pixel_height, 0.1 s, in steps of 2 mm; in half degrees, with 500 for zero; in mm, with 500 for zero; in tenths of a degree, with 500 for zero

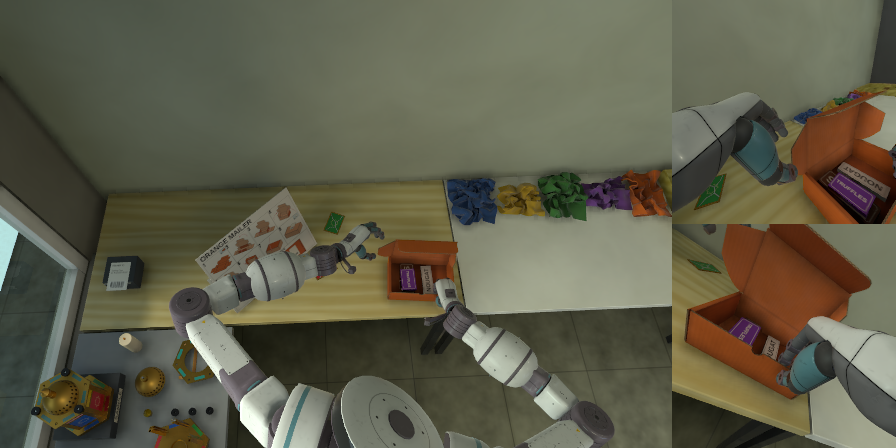R 361 1712 614, 0 98 20, 3 -20 98, 0, tips 22 50 153, 31 67 154, 5 67 154. L 124 1583 762, 59 80 11, -34 37 -87, 55, tips 21 -20 153, 30 -95 155, 6 -96 154. Base. Camera 2578, -1 88 47, 100 1 0

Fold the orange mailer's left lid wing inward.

R437295430500500500500t504527489i498482492m502488494 L379238495499498500501t500500500i500500500m500500500 B500500500
